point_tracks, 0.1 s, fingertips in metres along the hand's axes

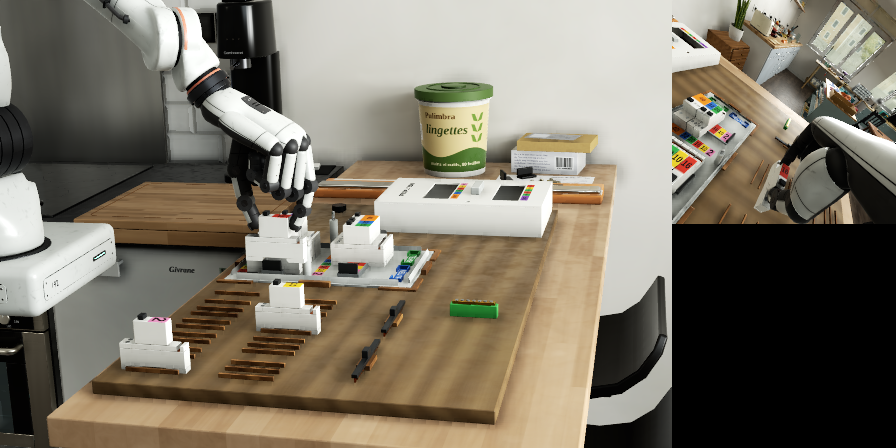R -87 -10 1609, 3 97 25, 97 3 -25, 23, tips 21 36 177, 21 96 178, 9 64 90, -14 60 80, -31 59 72. Base. Camera 544, -4 -97 -25
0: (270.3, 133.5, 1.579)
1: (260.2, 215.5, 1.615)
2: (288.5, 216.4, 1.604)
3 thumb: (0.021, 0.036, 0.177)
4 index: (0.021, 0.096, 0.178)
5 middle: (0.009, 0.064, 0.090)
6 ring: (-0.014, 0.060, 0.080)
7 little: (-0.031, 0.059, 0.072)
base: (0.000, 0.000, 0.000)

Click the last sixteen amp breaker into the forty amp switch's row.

0: (294.9, 121.3, 1.622)
1: (290.1, 201.5, 1.656)
2: (308.0, 201.9, 1.649)
3 thumb: (0.023, 0.058, 0.171)
4 index: (0.025, 0.073, 0.171)
5 middle: (0.009, 0.063, 0.090)
6 ring: (-0.015, 0.061, 0.079)
7 little: (-0.030, 0.059, 0.073)
